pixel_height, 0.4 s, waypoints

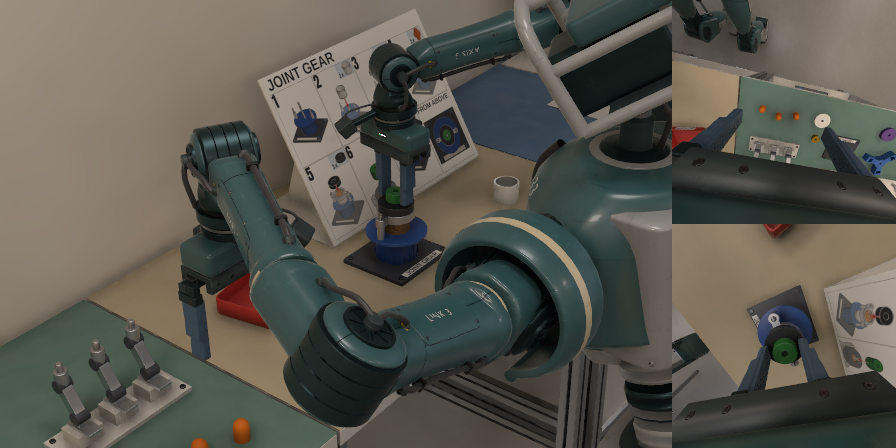R 62 840 1556, 0 100 0, -64 0 77, 40. L -135 712 1027, 0 100 0, -65 0 -76, 110. Base. Camera 964, -2 50 87, 100 4 0

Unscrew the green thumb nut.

R395190124500611500500
